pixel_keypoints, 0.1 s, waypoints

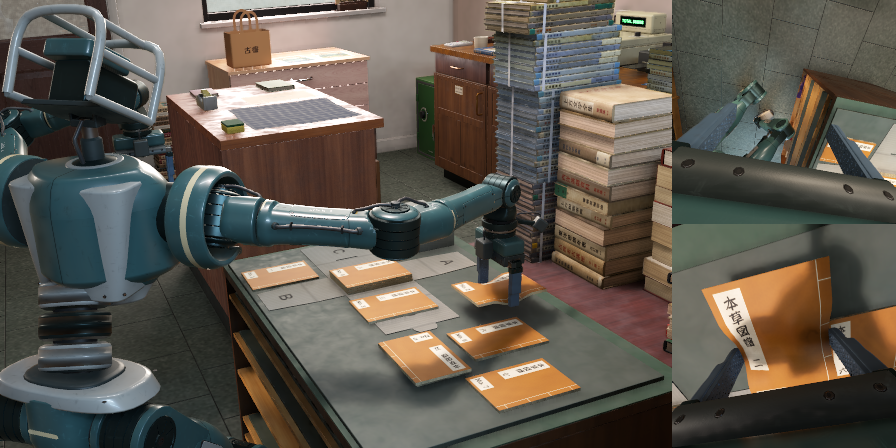R 327 132 1564, 5 94 34, 35 30 -89, 103. L -442 -90 1792, 5 94 34, 93 -16 32, 110. Base. Camera 726, -5 -94 -34

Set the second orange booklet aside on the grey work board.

R658511518642576516672609520 L302365500337434500281447500 B500500500
